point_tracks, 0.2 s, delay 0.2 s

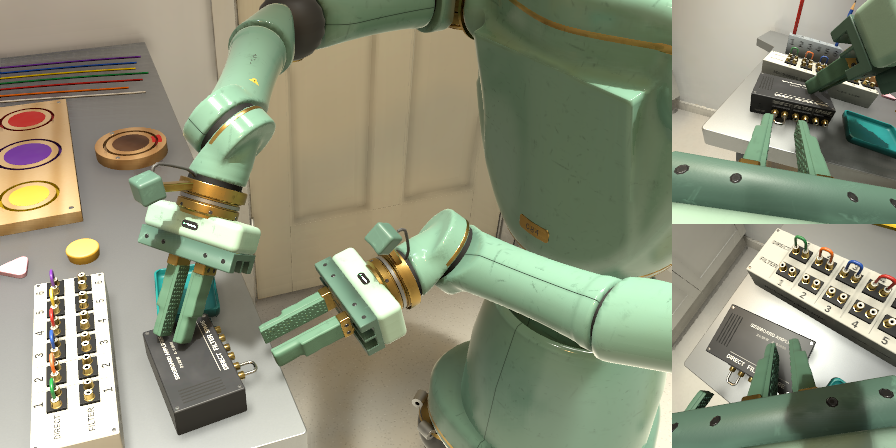R -164 105 726, -27 96 2, -90 -26 36, 14. L -59 121 735, -88 44 -20, -43 -52 74, 26. Camera 1349, 1 -82 -57
0: (205.5, 213.0, 0.724)
1: (187.4, 331.6, 0.720)
2: (160.2, 321.2, 0.732)
10: (378.0, 287.4, 0.759)
11: (269.4, 326.5, 0.752)
12: (285.9, 355.1, 0.718)

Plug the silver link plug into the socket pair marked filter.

0: (206.0, 226.4, 0.731)
1: (189.5, 343.8, 0.729)
2: (162.6, 333.3, 0.741)
10: (357.7, 308.2, 0.755)
11: (248.5, 347.7, 0.749)
12: (263.9, 377.6, 0.715)
